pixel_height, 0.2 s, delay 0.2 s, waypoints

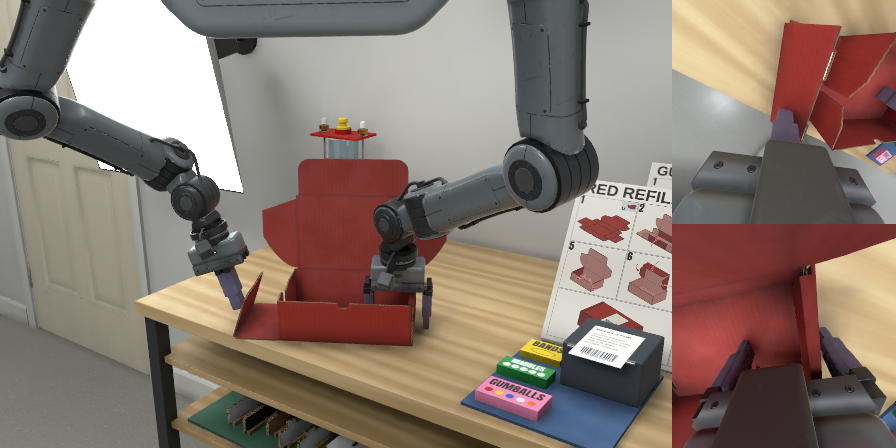R 103 572 1215, 1 99 14, 99 1 -13, 93. L -194 530 1219, 31 95 -4, 94 -31 -13, 0. Base. Camera 588, -1 30 95, 100 2 0

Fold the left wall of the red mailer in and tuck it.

R398324005501500495501 L232317019502500515500 B500500500
